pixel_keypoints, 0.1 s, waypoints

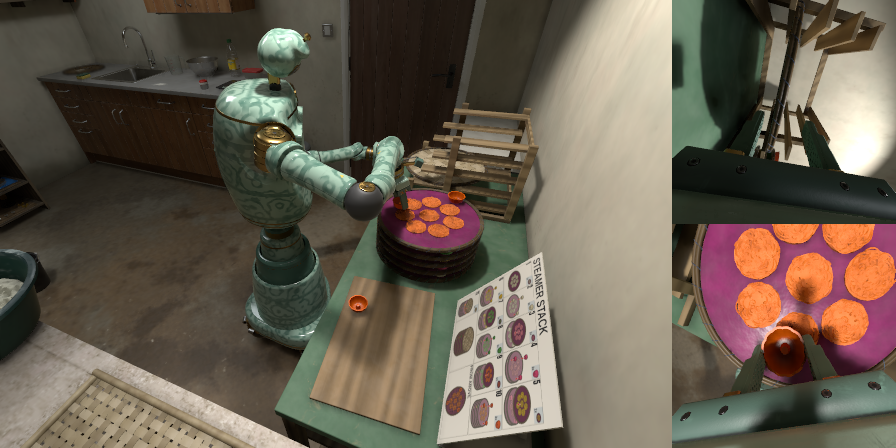R 226 -79 1113, 31 68 66, 32 58 -75, 48. L 298 -319 1530, 93 20 -30, -4 -78 -63, 51. Base. Camera 837, -4 -78 -62

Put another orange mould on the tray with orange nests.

R545427529549457525558469535 L537394500561389499560409499 B500500500
